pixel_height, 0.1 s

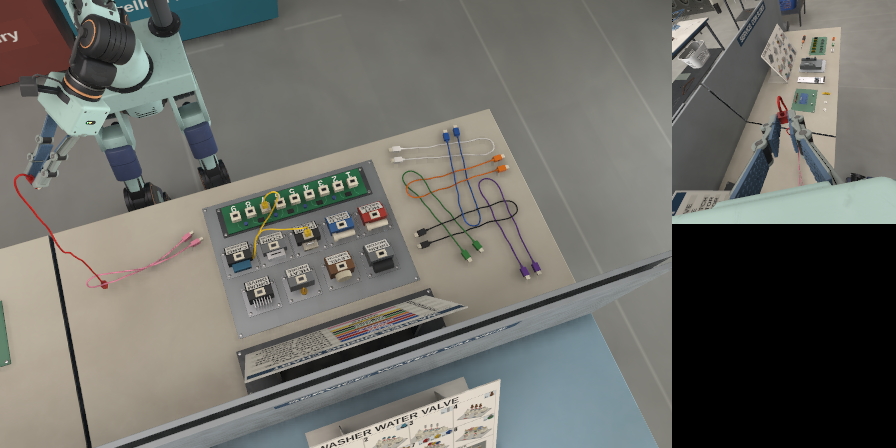R -492 977 477, -56 65 -52, -68 0 73, 15. Base. Camera 1550, 3 93 37, 100 -3 0

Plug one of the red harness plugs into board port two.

R038171572500500500486 B500500500
